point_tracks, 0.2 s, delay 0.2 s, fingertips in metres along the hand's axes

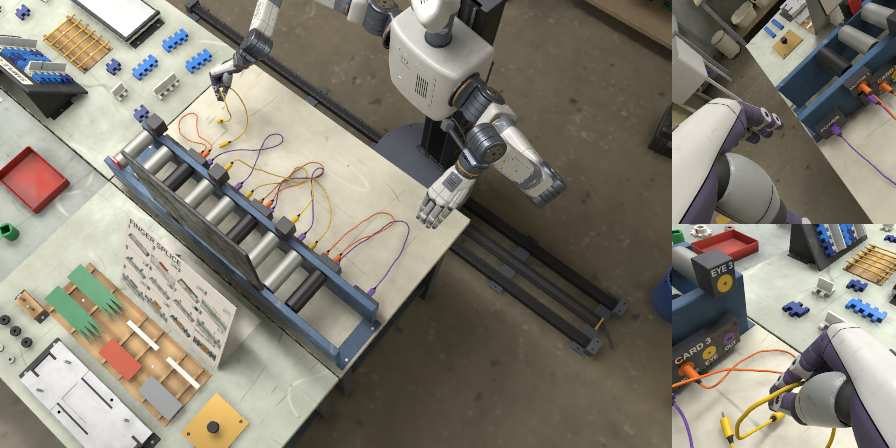R -362 -401 2023, -13 79 60, -95 -27 14, 0, tips 14 43 125, 18 52 126, 7 45 63, -10 43 56, -22 42 51. L 255 -53 1594, 3 38 93, 76 -62 22, 96, tips 15 12 123, 21 -106 124, 4 -106 125, -13 -107 122, -28 -104 102. Base. Camera 1880, -3 -38 -93
0: (221.3, 60.3, 1.951)
1: (223.3, 96.8, 2.021)
2: (217.4, 95.3, 2.024)
3 thumb: (0.014, 0.043, 0.125)
4 index: (0.018, 0.052, 0.126)
5 middle: (0.007, 0.045, 0.063)
6 ring: (-0.010, 0.043, 0.056)
7 little: (-0.022, 0.042, 0.051)
10: (443.2, 180.6, 1.483)
11: (453.9, 187.7, 1.607)
12: (420.4, 216.0, 1.581)
13 thumb: (0.015, 0.012, 0.123)
14 index: (0.021, -0.106, 0.124)
15 middle: (0.004, -0.106, 0.125)
16 ring: (-0.013, -0.107, 0.122)
17 little: (-0.028, -0.104, 0.102)
base: (0.000, 0.000, 0.000)

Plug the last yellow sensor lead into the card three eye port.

0: (209.3, 51.6, 1.890)
1: (217.9, 89.1, 1.962)
2: (211.5, 89.2, 1.963)
3 thumb: (0.016, 0.057, 0.120)
4 index: (0.019, 0.038, 0.120)
7 little: (-0.021, 0.041, 0.051)
10: (443.2, 180.5, 1.483)
11: (453.9, 187.6, 1.607)
12: (420.3, 216.0, 1.581)
